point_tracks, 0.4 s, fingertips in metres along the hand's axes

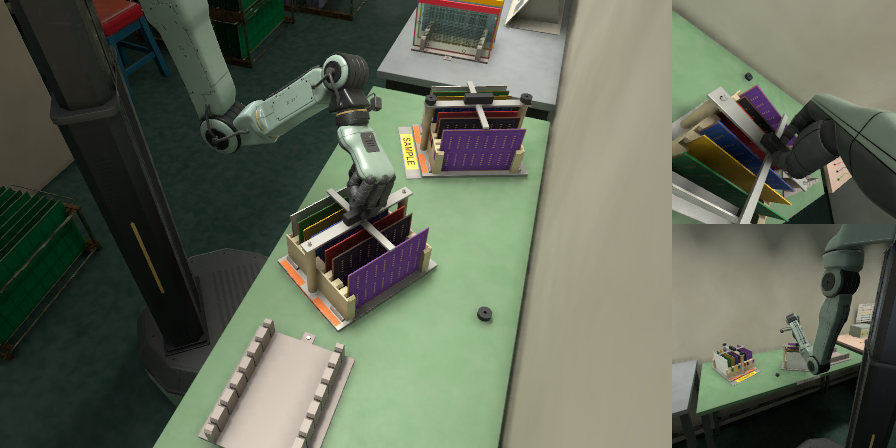R 48 -31 1007, -26 82 52, 61 55 -57, 4, tips 22 40 147, 22 72 149, 8 55 76, -13 52 68. Base. Camera 901, -1 -68 -73
0: (376.9, 154.4, 0.945)
1: (355.1, 204.4, 1.014)
2: (362.7, 210.8, 1.000)
3 thumb: (0.022, 0.040, 0.147)
4 index: (0.022, 0.072, 0.149)
5 middle: (0.008, 0.055, 0.076)
6 ring: (-0.013, 0.052, 0.068)
base: (0.000, 0.000, 0.000)

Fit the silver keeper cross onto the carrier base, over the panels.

0: (377.2, 150.1, 0.937)
1: (355.1, 200.6, 1.006)
2: (363.1, 207.3, 0.992)
3 thumb: (0.021, 0.039, 0.148)
4 index: (0.022, 0.073, 0.149)
5 middle: (0.008, 0.054, 0.076)
